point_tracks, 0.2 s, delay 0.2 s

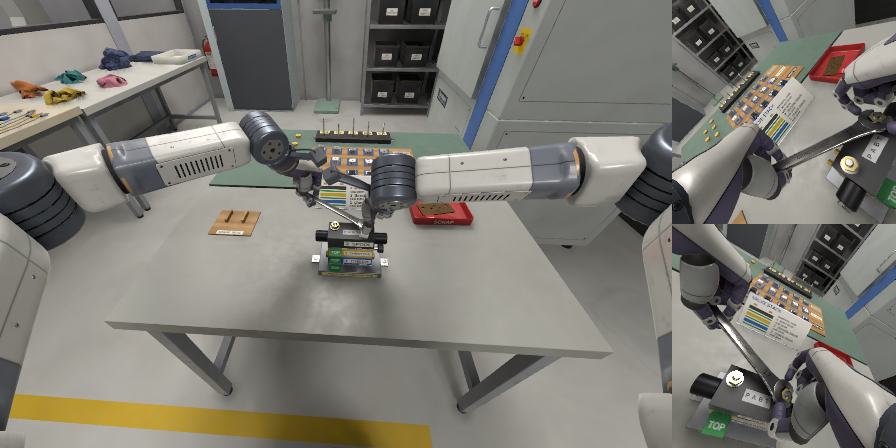R 70 4 596, -14 72 68, 23 -65 73, 21, tips 17 22 107, 18 70 108, 6 45 63, -10 43 56, -22 42 51. L -60 -56 634, 4 78 62, -46 57 -68, 0, tips 12 -41 122, 18 -48 122, 7 -45 62, -10 -43 56, -22 -41 51. Base. Head -2 43. Camera 533, 0 -73 -68
0: (377.4, 183.3, 0.514)
1: (363.1, 230.6, 0.581)
2: (365.6, 219.4, 0.611)
3: (0.017, 0.022, 0.107)
4: (0.018, 0.070, 0.108)
5: (0.006, 0.045, 0.063)
6: (-0.010, 0.043, 0.056)
7: (-0.022, 0.042, 0.051)
10: (306.0, 155.9, 0.560)
11: (309.0, 202.9, 0.627)
12: (313.2, 198.9, 0.641)
13: (0.012, -0.041, 0.122)
14: (0.018, -0.048, 0.122)
15: (0.007, -0.045, 0.062)
16: (-0.010, -0.043, 0.056)
17: (-0.022, -0.041, 0.051)
base: (0.000, 0.000, 0.000)
head: (-0.043, 0.749)

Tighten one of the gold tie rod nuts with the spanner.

0: (377.5, 184.0, 0.514)
1: (362.6, 227.4, 0.591)
2: (366.9, 221.2, 0.608)
3: (0.018, 0.038, 0.101)
4: (0.020, 0.056, 0.101)
6: (-0.011, 0.043, 0.056)
10: (319.6, 147.7, 0.590)
11: (319.2, 193.3, 0.658)
12: (324.7, 190.4, 0.669)
13: (0.020, -0.077, 0.101)
14: (0.025, -0.017, 0.099)
15: (0.006, -0.045, 0.063)
16: (-0.011, -0.044, 0.055)
